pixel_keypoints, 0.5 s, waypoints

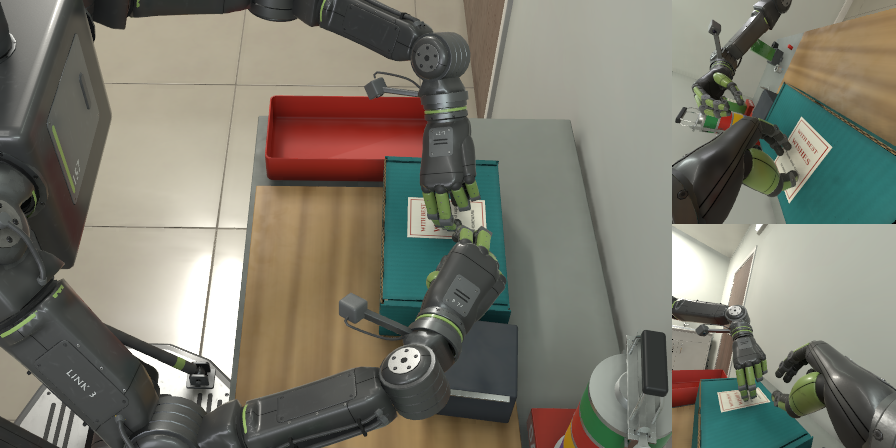R 153 36 1132, 9 -24 97, 58 -78 -25, 18, tips 15 30 124, 24 63 125, 6 64 125, -10 40 66, -21 39 60. L 169 -20 1283, 35 67 66, 26 -74 62, 30, tips 15 -24 125, 24 -69 125, 6 -69 125, -10 -40 66, -21 -39 60. Camera 1086, 0 -63 -77

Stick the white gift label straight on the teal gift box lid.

R621581499607558500627520499t500499500i500500500m500499500r500500500l499501499 L621389499645457501639499499t500500500i500500500m500501500r500499499l500500500
